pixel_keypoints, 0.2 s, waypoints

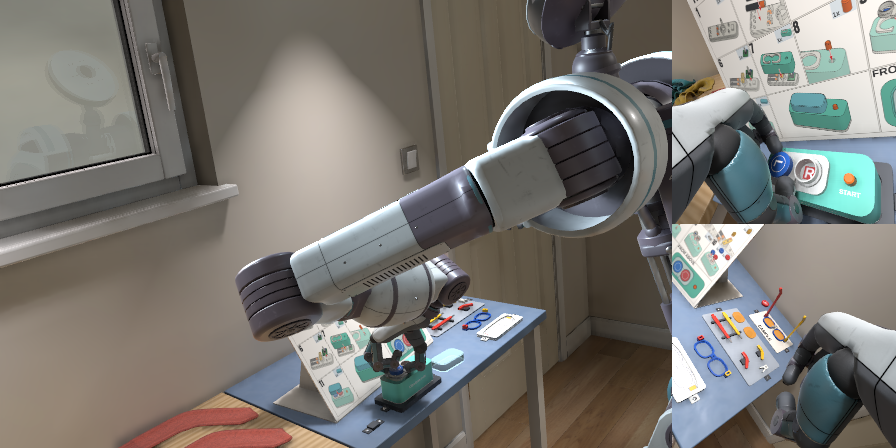R 509 14 1778, 14 96 25, -96 6 28, 2, tips 24 42 133, 27 75 135, 9 54 93. L 137 332 1389, 11 96 24, 99 -8 -13, 18, tips 24 -31 133, 26 -85 135, 9 -54 93. Base. Camera 740, -14 -96 -24

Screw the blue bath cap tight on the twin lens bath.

R674445500682506499670506501t500500500i500500500m500500500 L555646499566720500553721499t500496500i500502500m500500500 B500500500
